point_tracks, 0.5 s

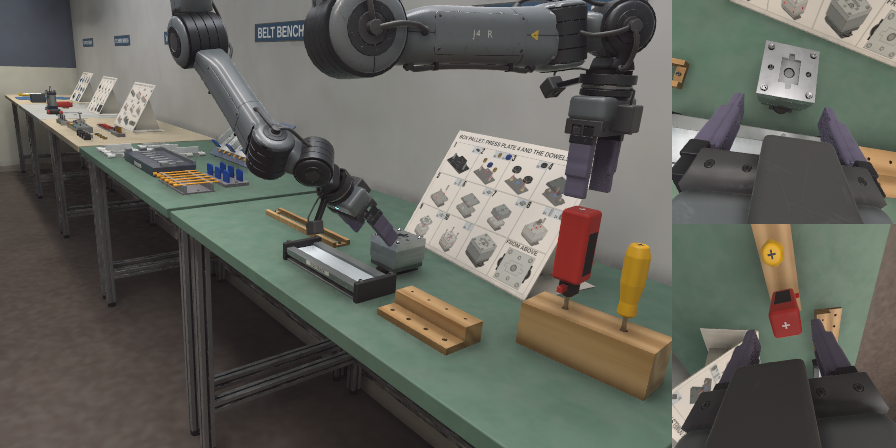R 357 -54 735, -4 96 29, -77 16 -62, 64. L 74 13 1037, 54 58 61, 59 25 -76, 92. Base. Camera 408, 4 -96 -29
0: (603.3, 97.4, 0.701)
1: (601.2, 181.6, 0.761)
2: (573.2, 188.1, 0.710)
10: (339.9, 192.2, 0.963)
11: (391.2, 237.0, 0.994)
12: (354.6, 222.3, 1.079)
base: (0.000, 0.000, 0.000)

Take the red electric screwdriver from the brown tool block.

0: (598.7, 116.7, 0.708)
1: (596.4, 198.4, 0.769)
2: (569.0, 206.4, 0.716)
10: (341.2, 194.1, 0.966)
11: (392.5, 238.5, 0.996)
12: (355.9, 223.8, 1.082)
